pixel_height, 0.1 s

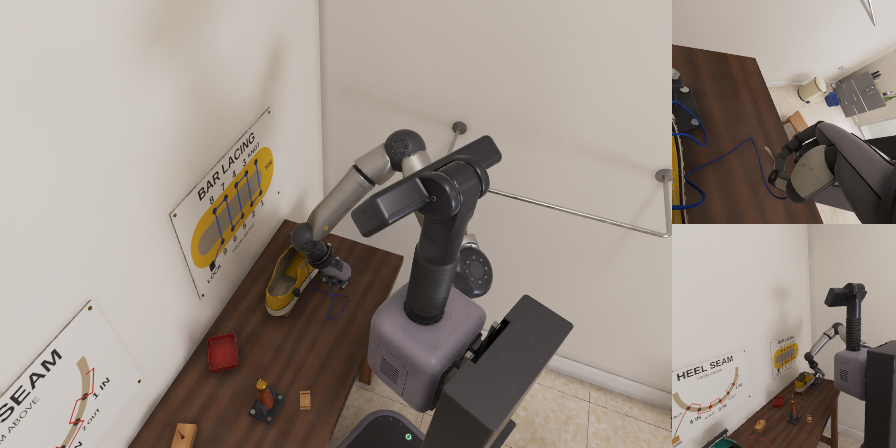R -3 1002 727, -18 98 -3, 98 18 -4, 0, tips 15 32 91, 16 43 92, 5 37 53, -8 36 47. Base. Camera 1098, 0 73 69, 100 0 0

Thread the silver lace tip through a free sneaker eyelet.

R324273122506464504500t502515490i503486489m500500500r500500500 B500500500
